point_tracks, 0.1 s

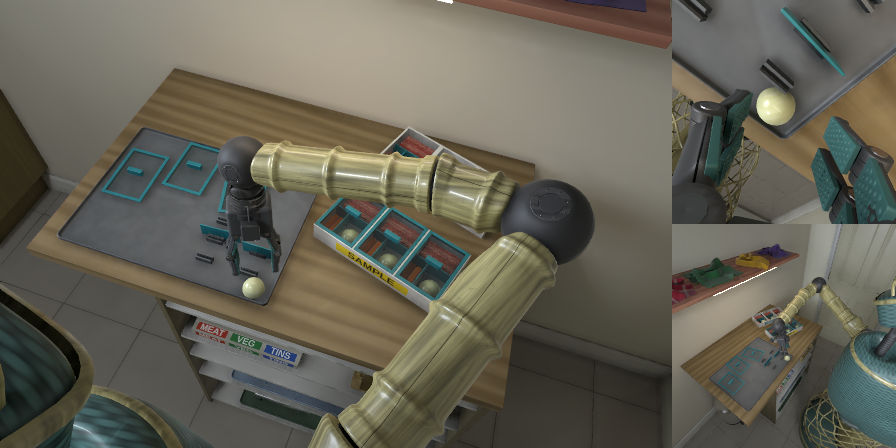R -160 71 1007, -2 76 65, 99 -8 12, 63. Base. Camera 954, 5 -58 -82
0: (248.7, 211.8, 0.929)
1: (232.8, 260.5, 1.002)
2: (275.2, 256.9, 1.012)
base: (0.000, 0.000, 0.000)

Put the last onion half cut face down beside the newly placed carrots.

0: (245.4, 213.5, 0.931)
1: (229.5, 262.5, 1.003)
2: (271.9, 258.7, 1.014)
